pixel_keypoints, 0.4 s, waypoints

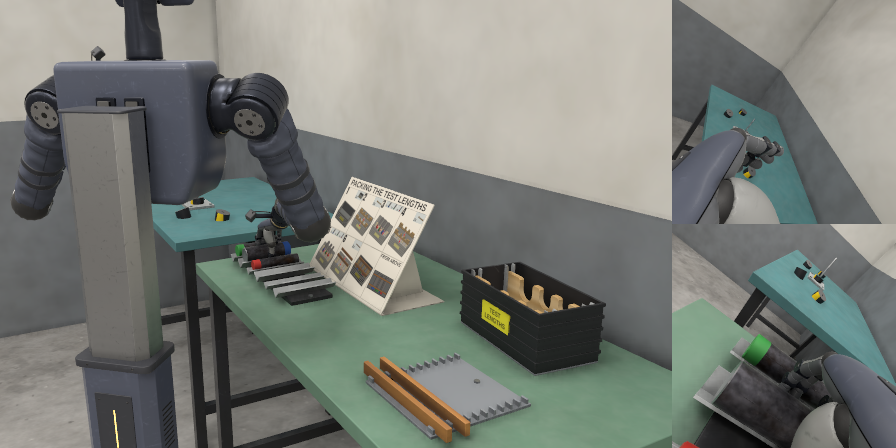R -209 87 1954, -7 91 40, -46 -39 80, 56, tips 15 12 125, 23 82 126, 6 83 125, -10 40 66, -21 39 60. L -533 -362 1852, 84 10 53, 50 23 -83, 96, tips 15 12 123, 21 -106 124, 4 -106 125, -13 -107 122, -28 -104 102. Base. Camera 637, -1 -97 -26

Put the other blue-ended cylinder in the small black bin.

R431489501435551503426537499t500504500i500496500m500496500r500500500l499500500 L270296500 B500500500
